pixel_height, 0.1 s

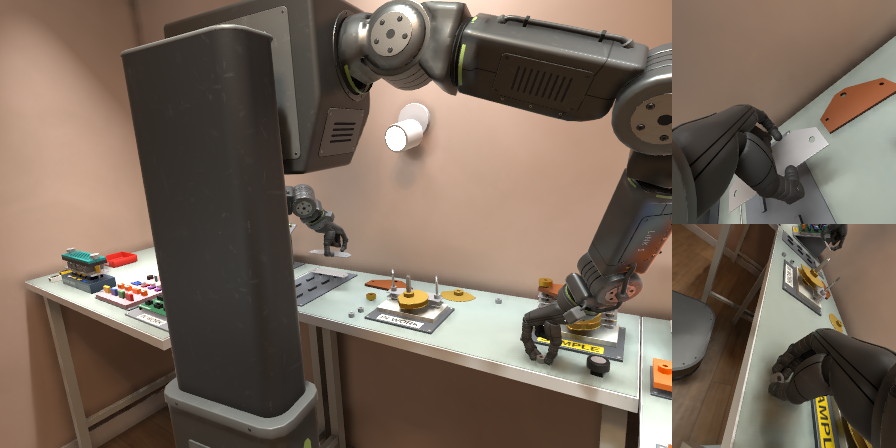R 343 412 673, 0 100 0, -52 0 86, 10, tips 13 27 105, 20 50 106, 6 50 105, -8 33 55, -18 33 50. L -20 324 1123, 6 100 -4, -59 0 -81, 23, tips 13 -14 91, 14 -63 92, 5 -38 53, -9 -35 47, -18 -35 43. Base. Camera 425, -2 20 98, 100 8 0

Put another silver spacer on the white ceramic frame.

R540354013500500500490t501506497i499495498m500497498r500501500l500500499 L355253113500500500485t500494499i501506498m500500500r500500500l501501501 B500500500
